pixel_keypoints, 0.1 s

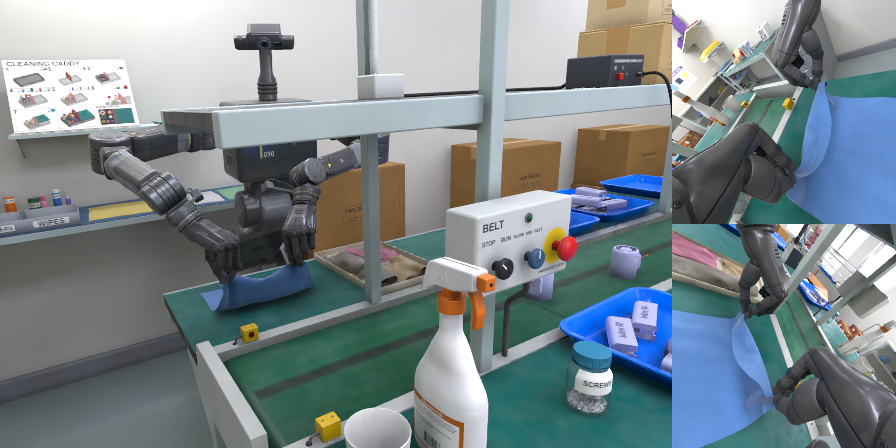R -233 116 999, 10 96 25, 98 -4 -21, 0, tips 15 35 123, 23 45 124, 6 42 123, -10 43 56, -22 41 51. L -95 92 1091, 4 97 22, 18 -22 96, 0, tips 15 -31 124, 22 -43 123, 4 -42 123, -10 -43 56, -22 -42 51. Base. Camera 461, -5 -96 -27

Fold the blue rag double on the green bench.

R380495517385573517393573517t502513495i498494497m499497498r500500500l500500500 L455482507459554507457558507t501486496i499503498m501503498r500500500l500500500 B500500500
